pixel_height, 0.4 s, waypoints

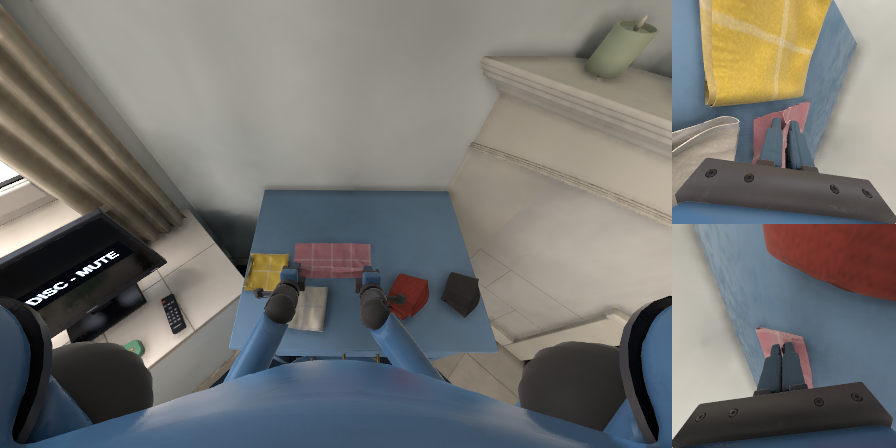R 106 782 333, 3 63 78, -4 78 -62, 6. L -135 783 342, 3 63 78, 2 -78 63, 11. Base. Head 0 56. Camera 987, 0 83 56, 100 0 0

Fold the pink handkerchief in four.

R367270205500500500504 L295267205500500500499 B500500500
